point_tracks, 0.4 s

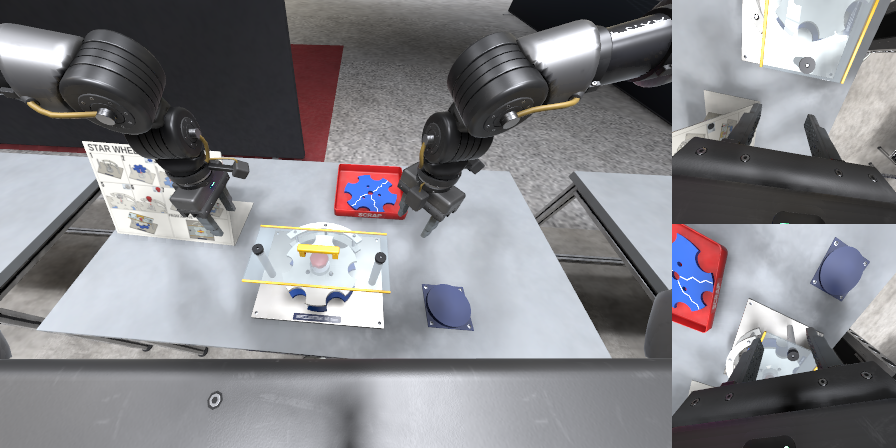R 175 -7 500, -1 59 81, 57 67 -48, 60. L -253 -13 504, 0 59 81, -12 80 -58, 60. Base. Head 0 54. Camera 641, 0 -58 -81
0: (432.7, 180.1, 0.403)
1: (400.6, 208.5, 0.519)
2: (427.3, 232.3, 0.481)
10: (195.2, 177.3, 0.406)
11: (214.7, 232.2, 0.480)
12: (229.4, 203.9, 0.527)
base: (0.000, 0.000, 0.000)
head: (-0.001, 0.948)

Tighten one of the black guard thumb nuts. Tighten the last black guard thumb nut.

0: (435.0, 178.2, 0.404)
1: (402.1, 207.4, 0.520)
2: (430.1, 230.1, 0.483)
10: (192.2, 176.8, 0.407)
11: (213.2, 231.5, 0.482)
12: (226.4, 203.0, 0.528)
